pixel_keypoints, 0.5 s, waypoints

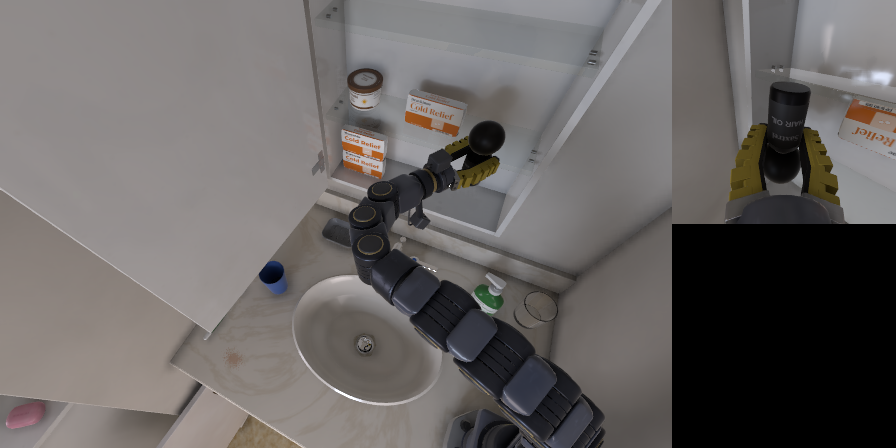R 222 -107 518, 88 -44 21, -48 -72 51, 33. Camera 616, -7 -54 -84

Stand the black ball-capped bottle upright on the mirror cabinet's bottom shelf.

R571527677604462731593454692
